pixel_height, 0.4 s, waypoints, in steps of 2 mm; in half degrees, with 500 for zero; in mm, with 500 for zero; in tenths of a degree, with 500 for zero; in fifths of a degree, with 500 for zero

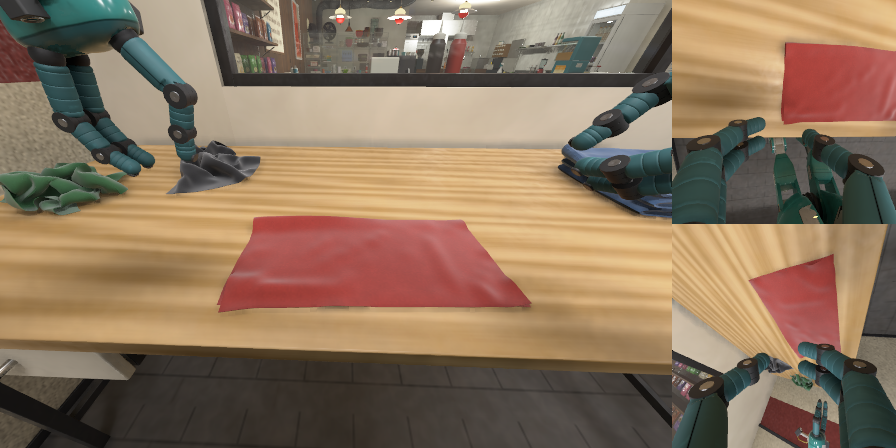R 242 66 207, -50 70 50, -35 36 -86, 30, tips 0 -24 145, 12 23 146, -12 23 146. L -188 73 239, 18 98 1, 98 -18 0, 40, tips 0 29 146, 12 -28 147, -12 -28 147. Base. Head 0 35. Camera 1060, 0 57 82, 100 0 0

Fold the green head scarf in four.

R598152497500500500500t500500500i500500500m500500500 L156150493500500500500t500500500i500500500m500500500 B517557500 E500500
